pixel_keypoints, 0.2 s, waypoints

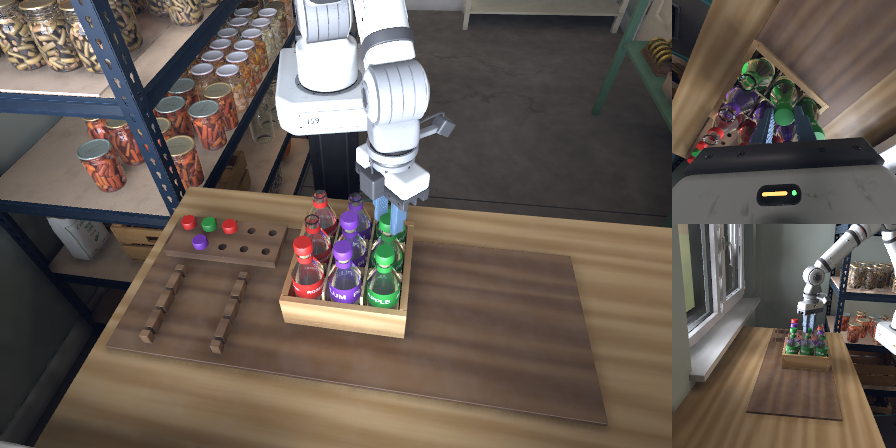R 84 -8 705, 5 68 73, 57 58 -59, 28. Camera 702, -5 -68 -73

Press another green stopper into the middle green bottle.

R554413514547494501555505525
